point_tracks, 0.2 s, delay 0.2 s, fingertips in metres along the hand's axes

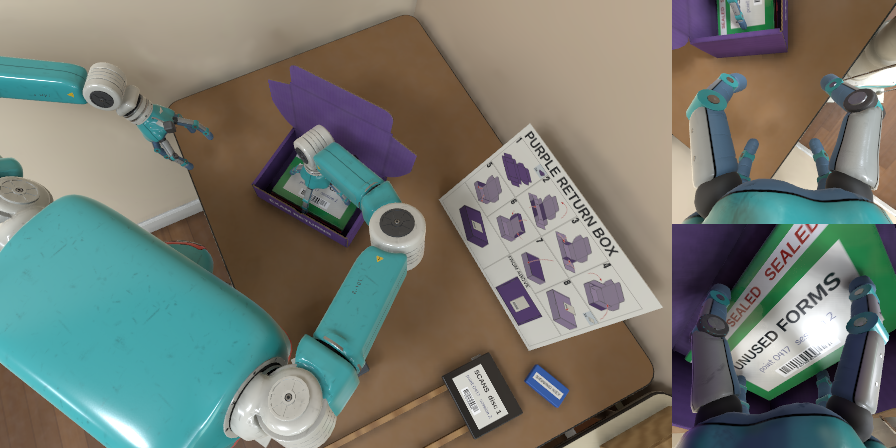R -42 -95 1080, 1 33 95, -51 81 -27, 126, tips 0 -73 123, 82 0 118, 0 73 123, -83 0 118. L -342 -181 975, 50 40 76, 13 84 -53, 100, tips 0 57 123, 57 0 124, 0 -56 123, -56 0 123. Base. Camera 1018, -1 -33 -94
0: (316.4, 165.5, 0.967)
1: (333.3, 164.7, 1.100)
2: (303.8, 209.2, 1.060)
3 thumb: (0.000, -0.073, 0.123)
4 index: (0.082, 0.000, 0.118)
5 middle: (0.000, 0.073, 0.123)
6 ring: (-0.083, 0.000, 0.118)
10: (145.4, 114.8, 0.883)
11: (187.6, 165.2, 0.943)
12: (190.4, 127.4, 1.006)
13 thumb: (0.000, 0.057, 0.123)
14 index: (0.057, 0.000, 0.124)
15 middle: (0.000, -0.056, 0.123)
16 ring: (-0.056, 0.000, 0.123)
base: (0.000, 0.000, 0.000)

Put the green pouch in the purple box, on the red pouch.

0: (316.4, 164.4, 0.959)
1: (333.4, 163.9, 1.093)
2: (303.7, 208.6, 1.052)
4 index: (0.064, 0.000, 0.126)
5 middle: (0.000, 0.072, 0.123)
6 ring: (-0.063, 0.000, 0.127)
10: (145.6, 114.6, 0.883)
11: (187.8, 165.1, 0.943)
12: (190.6, 127.3, 1.007)
14 index: (0.058, 0.000, 0.123)
15 middle: (0.000, -0.057, 0.123)
16 ring: (-0.057, 0.000, 0.123)
